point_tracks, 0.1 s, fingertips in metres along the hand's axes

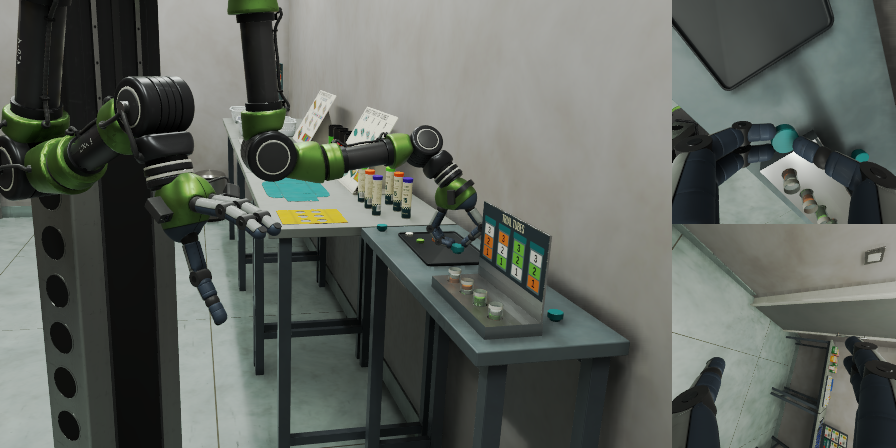R -113 55 771, 64 67 -38, 44 -72 -54, 126, tips 0 -75 146, 12 74 147, -12 74 147. L 268 51 1460, 7 98 18, 90 2 -44, 16, tips 0 17 130, 12 -16 131, -12 -17 131. Base. Camera 484, 3 -97 -26
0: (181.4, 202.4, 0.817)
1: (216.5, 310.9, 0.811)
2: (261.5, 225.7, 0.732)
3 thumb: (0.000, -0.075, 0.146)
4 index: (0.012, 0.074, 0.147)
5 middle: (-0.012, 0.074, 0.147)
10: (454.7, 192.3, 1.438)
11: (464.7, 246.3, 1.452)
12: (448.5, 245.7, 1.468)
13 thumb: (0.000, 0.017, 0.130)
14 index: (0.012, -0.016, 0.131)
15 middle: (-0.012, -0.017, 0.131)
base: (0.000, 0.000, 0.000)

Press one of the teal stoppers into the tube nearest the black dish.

0: (181.4, 202.5, 0.816)
1: (216.5, 311.0, 0.811)
2: (261.5, 225.9, 0.731)
10: (436.6, 189.5, 1.415)
11: (444.4, 244.4, 1.431)
12: (434.8, 244.2, 1.440)
13 thumb: (0.000, 0.004, 0.122)
14 index: (0.012, -0.006, 0.126)
15 middle: (-0.012, -0.007, 0.126)
